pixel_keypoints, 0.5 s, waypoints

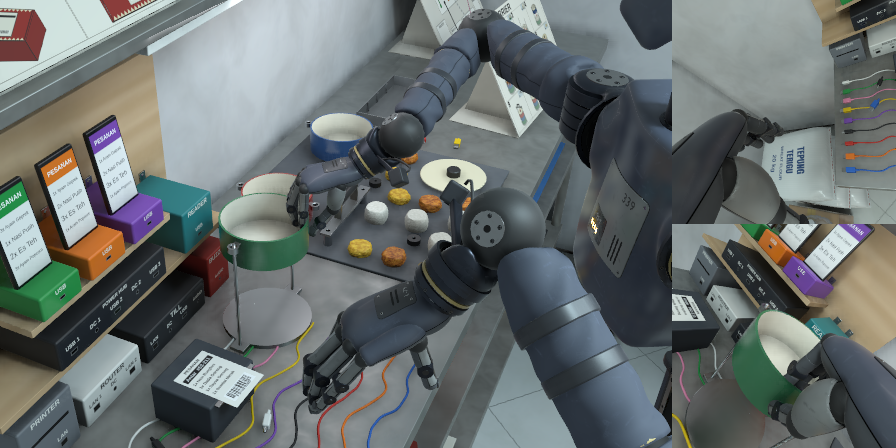R -49 6 1372, -30 82 48, -94 -18 -29, 0, tips 15 36 124, 22 51 126, 5 51 124, -13 54 121, -28 65 109. L 38 161 831, -2 83 56, 100 -3 8, 96, tips 15 12 123, 21 -106 124, 4 -106 125, -13 -107 122, -28 -104 102. Base. Camera 973, 2 -83 -56

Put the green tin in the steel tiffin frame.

R492433511475524510464521510t502520492i499490496m500497499r501499500l501500499 L542596500
